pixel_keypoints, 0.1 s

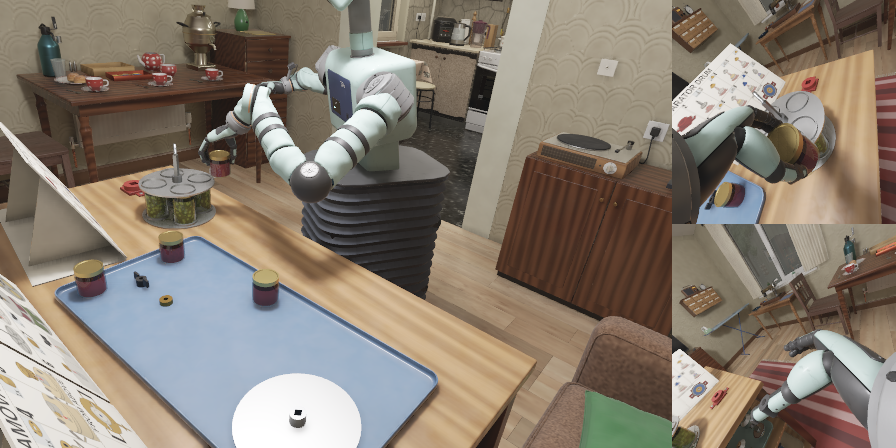R -292 -469 1710, -49 61 -63, -86 -19 47, 81, tips 13 -10 103, 18 89 104, 3 90 105. L -311 -171 1260, -9 80 59, 99 2 12, 48, tips 13 -9 104, 18 -70 105, 4 -70 106. Base. Camera 607, 8 -89 -45

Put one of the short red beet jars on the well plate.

R438286500430308500409306500 L377333531391393527371392532t501479496i498513499m500509498 B500500500
